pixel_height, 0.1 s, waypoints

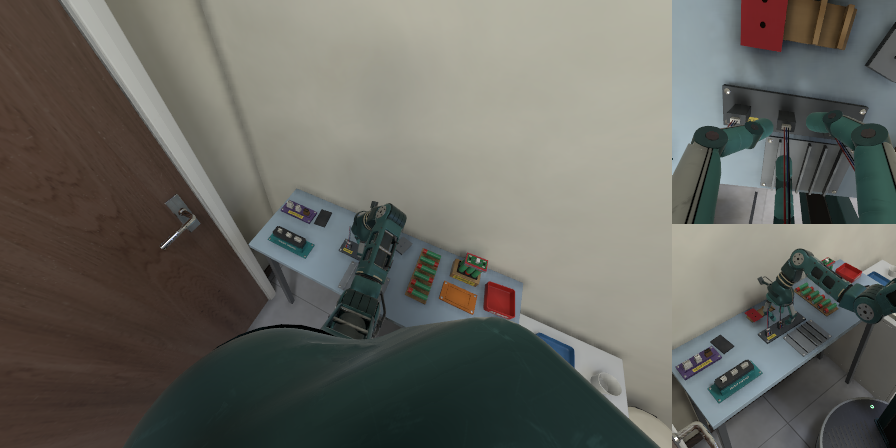R 99 755 438, 0 100 0, 65 0 -76, 44, tips 0 -21 152, 30 17 152, -30 17 152. Base. Head -35 55. Camera 824, 0 82 57, 100 0 0

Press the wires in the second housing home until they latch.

R363244069500500500495t500500500i497498501m503498501 B500500500 E503500
